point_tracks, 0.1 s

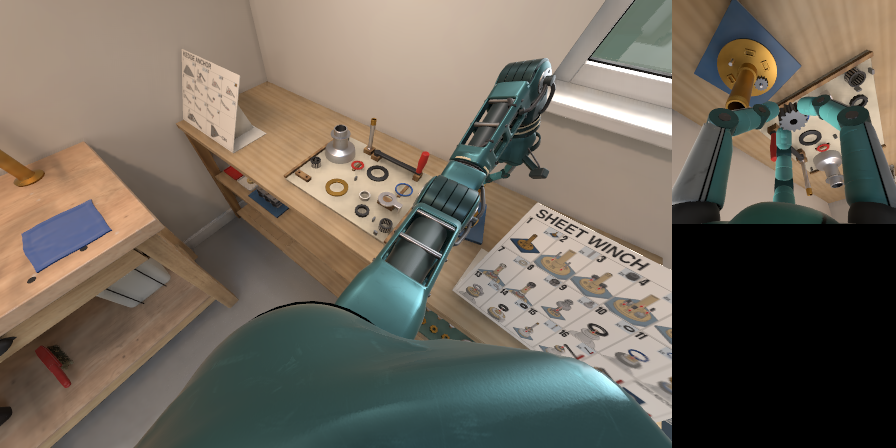R 370 -118 597, -12 50 86, -97 -25 1, 27, tips 0 -15 152, 22 13 153, -22 13 153. Base. Camera 641, 0 -57 -82
0: (509.6, 142.2, 0.494)
1: (482.6, 180.8, 0.597)
2: (465.3, 176.4, 0.597)
3: (0.000, -0.015, 0.152)
4: (0.022, 0.013, 0.153)
5: (-0.022, 0.013, 0.153)
base: (0.000, 0.000, 0.000)

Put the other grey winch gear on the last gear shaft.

0: (507.4, 141.5, 0.498)
1: (478.4, 179.5, 0.600)
2: (466.7, 176.6, 0.600)
4: (0.013, 0.008, 0.149)
5: (-0.013, 0.008, 0.149)
base: (0.029, -0.001, -0.066)
